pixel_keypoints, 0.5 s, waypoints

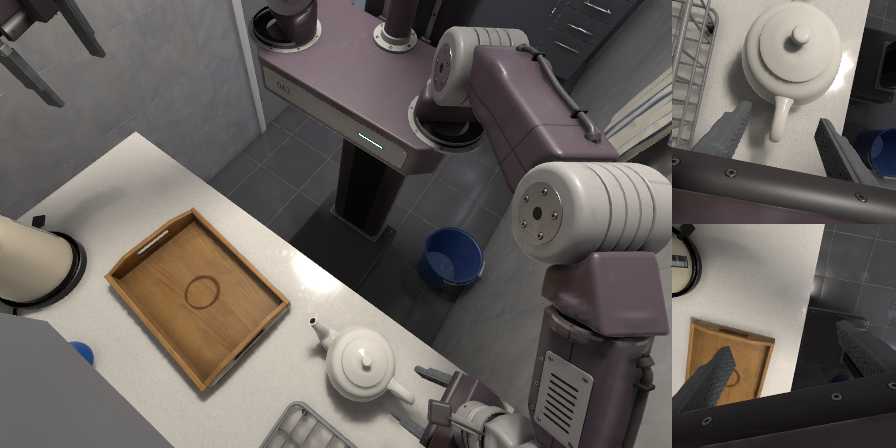R -432 -250 523, -6 42 91, 24 -88 42, 110. L 131 294 547, -33 20 92, 59 -72 37, 70. Camera 1659, 6 -42 -91

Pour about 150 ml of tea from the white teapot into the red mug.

R177158500 L599776634570718600550770616
